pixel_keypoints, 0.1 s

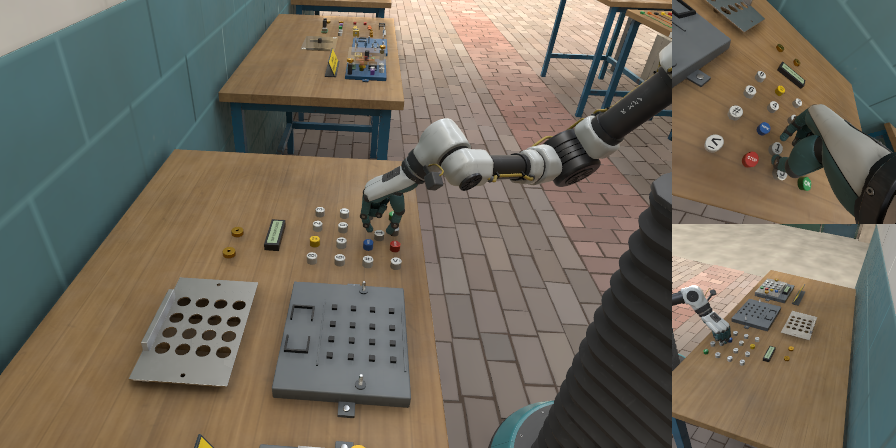R 91 7 1001, -2 82 58, -99 -10 10, 14, tips 15 26 125, 15 67 126, 7 44 74, -10 40 66, -21 39 60. Base. Camera 608, 2 -82 -58

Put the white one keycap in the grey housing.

R547435505549510505536508505t500506500i500494500m500500499r500500500l500500499 B500500500
